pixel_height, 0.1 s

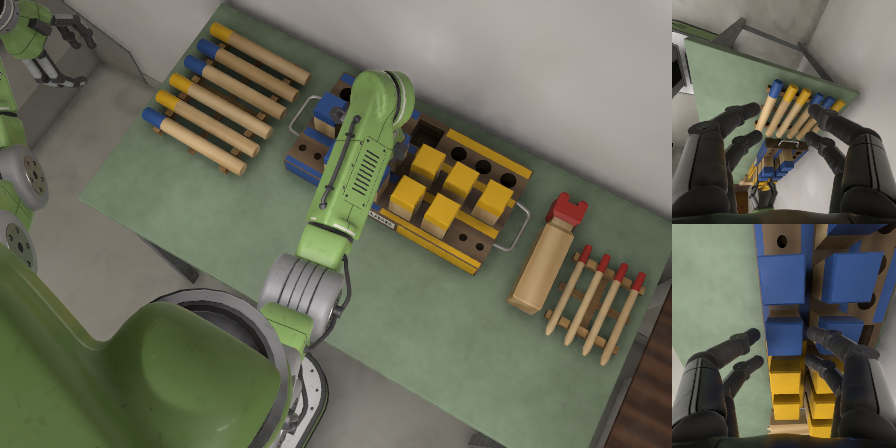R 53 1047 450, 0 100 1, 52 -1 85, 51, tips 18 -34 146, 18 33 146, -18 33 146, -18 -33 146. L -481 970 628, 37 93 7, 18 -14 97, 52, tips 19 34 146, 18 -34 146, -18 -34 146, -18 34 146. Base. Camera 1199, -1 95 31, 100 2 0

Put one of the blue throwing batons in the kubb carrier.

R380164190501501504501t500500500i500501500m500501500 L076060229500500500499t500500500i500499500m500499500r500500500 B500500500
